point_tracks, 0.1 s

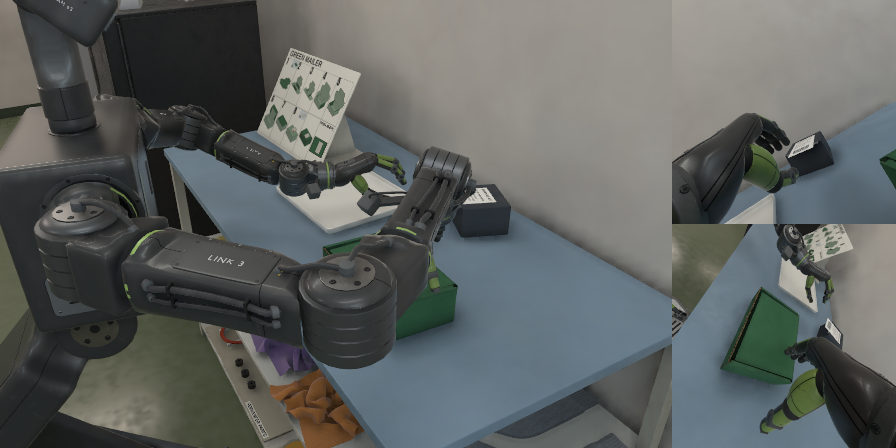R 143 72 957, 16 90 41, -15 -39 91, 96, tips 15 -12 123, 21 105 124, 4 106 125, -13 107 121, -28 104 102. L 128 -78 1303, 80 51 31, -58 78 22, 36, tips 15 -21 125, 21 -72 126, 4 -72 125, -12 -73 122, -27 -75 109. Base. Camera 1437, -3 -88 -48
0: (414.9, 199.7, 0.907)
1: (433.1, 284.0, 0.904)
2: (412.8, 251.3, 1.009)
3: (0.015, -0.012, 0.123)
4: (0.021, 0.105, 0.124)
5: (0.004, 0.106, 0.125)
6: (-0.013, 0.107, 0.121)
7: (-0.028, 0.104, 0.102)
10: (349.5, 158.6, 1.266)
11: (384.8, 197.8, 1.309)
12: (400.0, 177.8, 1.297)
13: (0.015, -0.021, 0.125)
14: (0.021, -0.072, 0.126)
15: (0.004, -0.072, 0.125)
16: (-0.012, -0.073, 0.122)
17: (-0.027, -0.075, 0.109)
base: (0.000, 0.000, 0.000)

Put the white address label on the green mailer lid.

0: (414.9, 199.7, 0.907)
1: (433.1, 284.0, 0.904)
2: (412.8, 251.2, 1.009)
4: (0.021, 0.106, 0.124)
10: (364.4, 169.6, 1.291)
11: (401.4, 204.4, 1.336)
12: (415.3, 184.5, 1.318)
